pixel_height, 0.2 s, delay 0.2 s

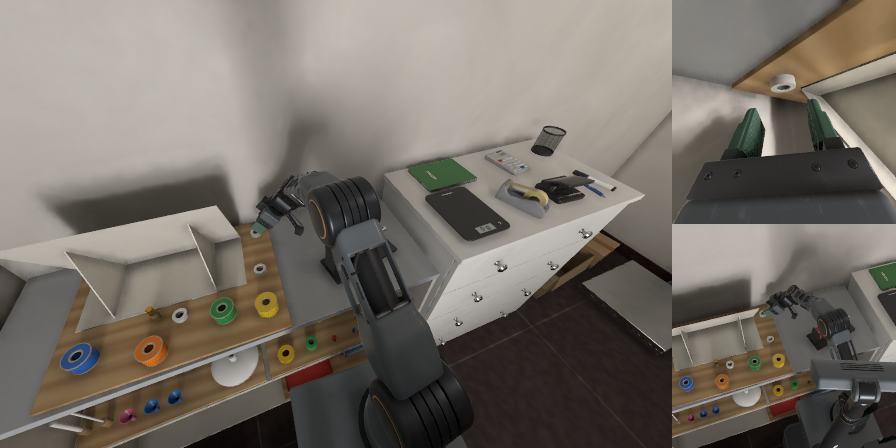R -244 587 597, -66 74 12, -19 -1 -98, 54. Base. Camera 658, 0 71 71, 100 0 0

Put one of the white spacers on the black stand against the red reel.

R254226042500500500500 B500500500
